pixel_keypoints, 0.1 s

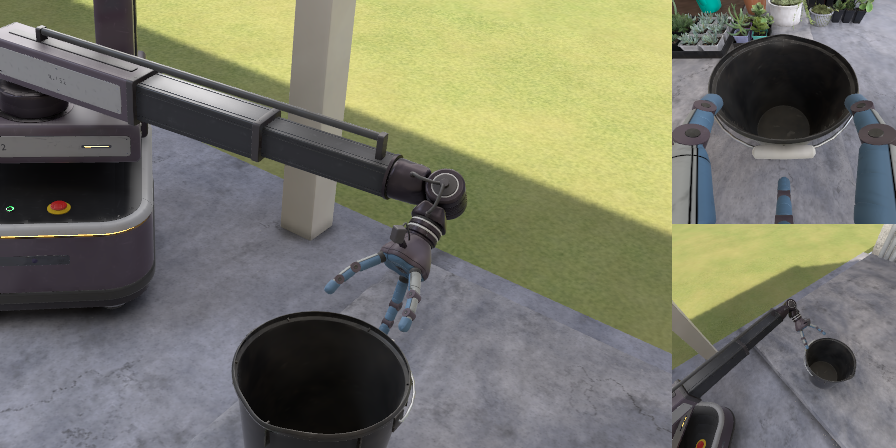R 61 148 1466, -52 81 -27, -58 -11 81, 142, tips 0 -82 147, 71 41 147, -71 41 147. Camera 1312, 9 -83 -55

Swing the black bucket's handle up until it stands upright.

R564553487559658486499629487
